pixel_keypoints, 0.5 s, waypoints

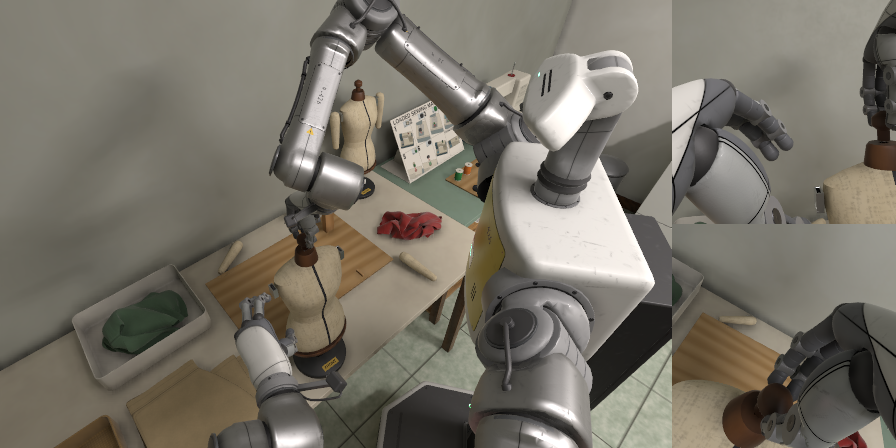R -65 29 801, 3 73 68, -53 -56 63, 21, tips 16 33 135, 26 73 136, 7 70 135, -11 44 71. L -110 174 703, 6 -13 99, 67 74 6, 61, tips 12 -13 134, 25 -89 135, 7 -89 136, -11 -44 71. Base. Camera 1063, -3 -73 -69

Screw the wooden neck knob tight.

R463452502465523508472511497t502512497i499493498m499496499r500499500 L424680502456661502425612501t500500500i500500500m500499500r500500500 B500500500
